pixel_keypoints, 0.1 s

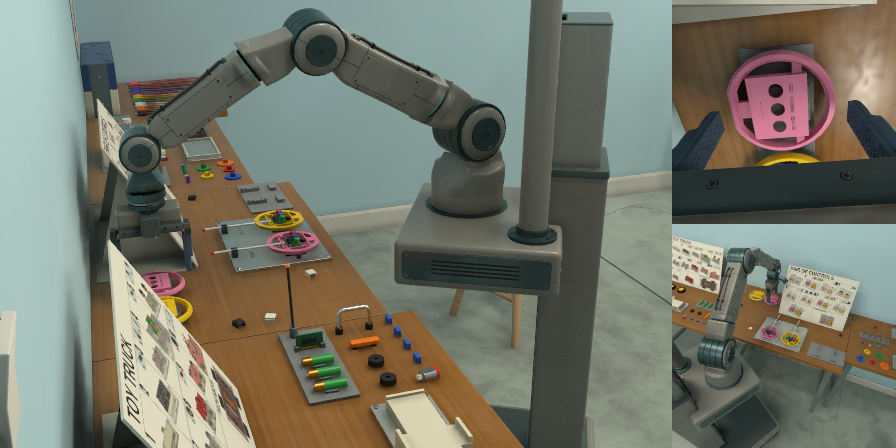R -330 82 1511, 3 93 36, 96 -13 25, 110. Base. Camera 674, -3 -93 -37

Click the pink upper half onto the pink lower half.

R312477501282577501357562502 B500500500
